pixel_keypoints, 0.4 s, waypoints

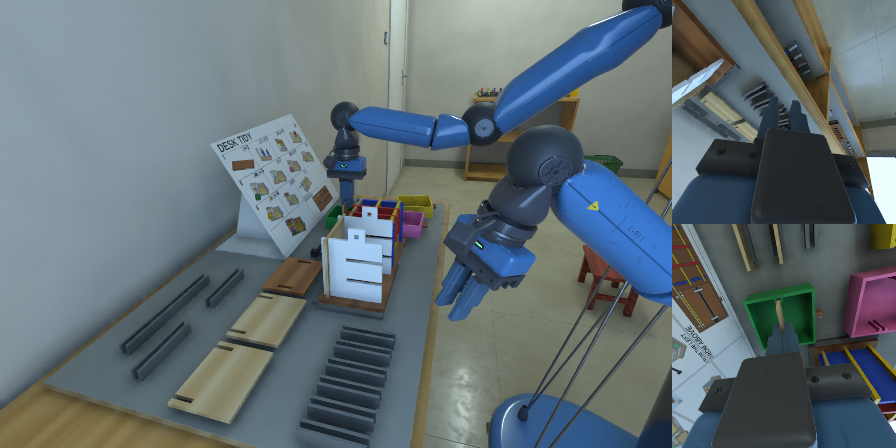R 31 -60 1019, 3 91 41, 95 10 -29, 3. L 164 112 525, -29 82 49, 43 57 -70, 18. Base. Camera 1267, -4 -91 -42

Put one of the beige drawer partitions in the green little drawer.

R509402501507467500512467502 L658515500 B500500500
